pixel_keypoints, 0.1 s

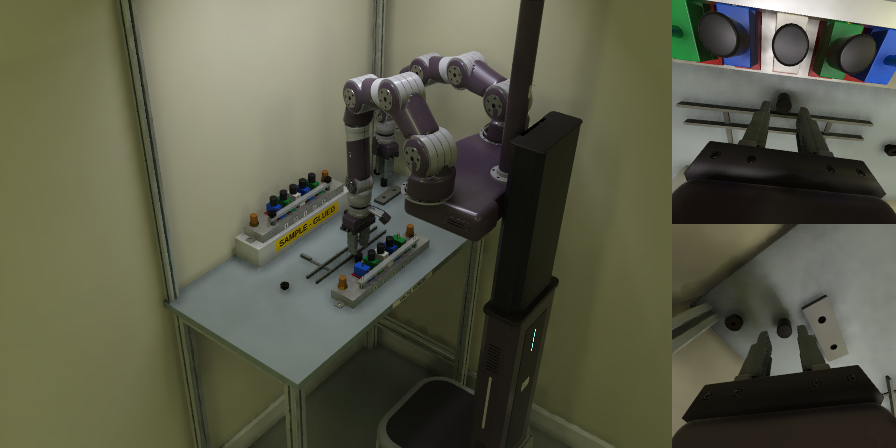R 167 -181 2637, 0 83 55, 52 47 -71, 38. L 67 66 2272, 0 82 57, -69 41 -60, 38. Base. Camera 1382, 0 -83 -56

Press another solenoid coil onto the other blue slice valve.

R548374500 L522483501 B500500500
